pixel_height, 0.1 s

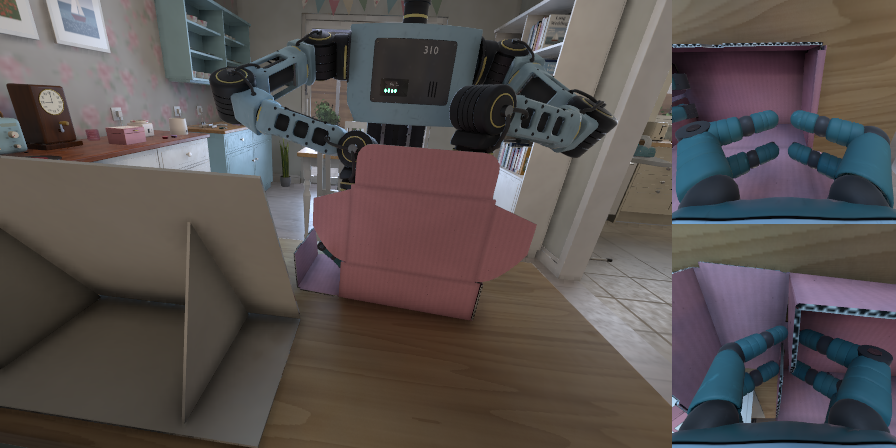R 39 299 513, -3 98 -21, 99 1 -12, 9, tips 18 -4 127, 19 21 118, -19 13 117, -19 -13 116. L 213 222 468, 0 100 0, 97 0 -25, 10, tips 19 13 107, 19 -13 107, -19 -12 107, -19 12 107. Base. Camera 323, 2 38 92, 100 -5 0

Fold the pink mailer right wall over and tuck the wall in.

R348257040500500500535t500472497i500507495m500513494r500487495 L451244101500500500504t500502502i500498501m500498501r500503502 B500500500
